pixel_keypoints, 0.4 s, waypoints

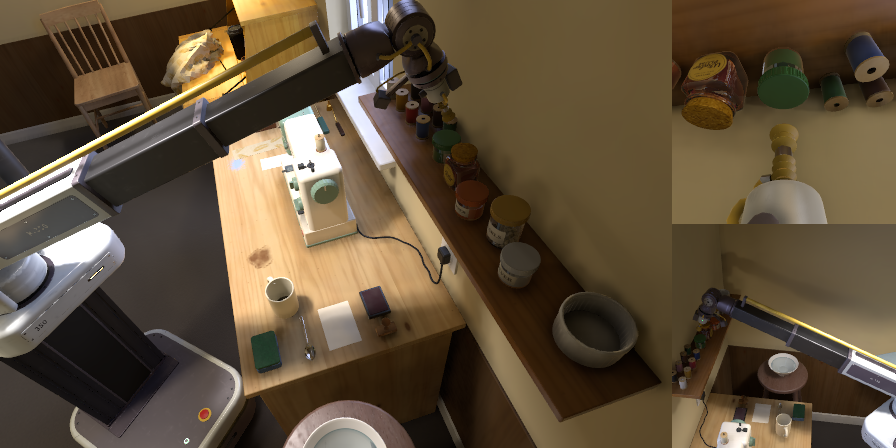R 210 -199 775, 50 53 68, -31 -62 72, 40. Camera 560, -10 -67 -74

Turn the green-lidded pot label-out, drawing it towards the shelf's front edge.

R614285537611374562606366523
